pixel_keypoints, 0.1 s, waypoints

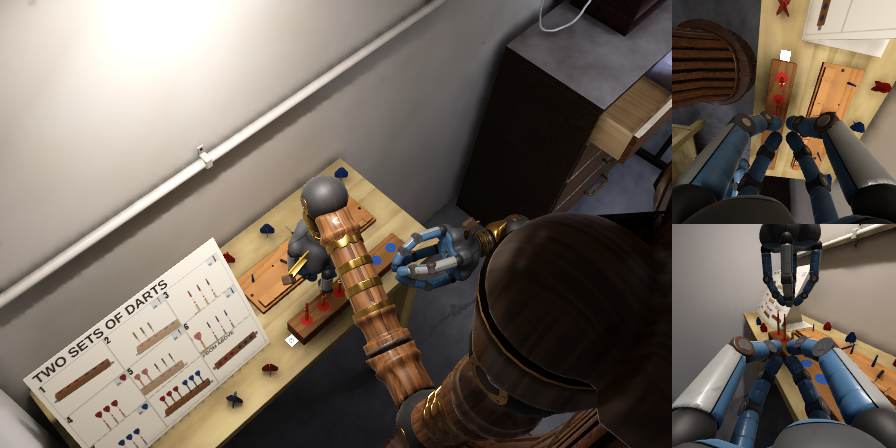R 145 98 1516, -94 28 -20, -25 -18 95, 15, tips 0 -17 179, 17 0 179, 0 17 179, -17 0 179. L -30 104 1440, -4 53 85, -98 13 -12, 15, tips 0 18 179, 17 0 179, 0 -17 179, -17 0 179. Base. Camera 1431, 3 -54 -84

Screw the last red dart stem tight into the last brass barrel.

R614543499567569498562561502i500500500m500500500r500500500 L484507496476556495489547498t500500500i500500500m499501500r500501500 B500500500
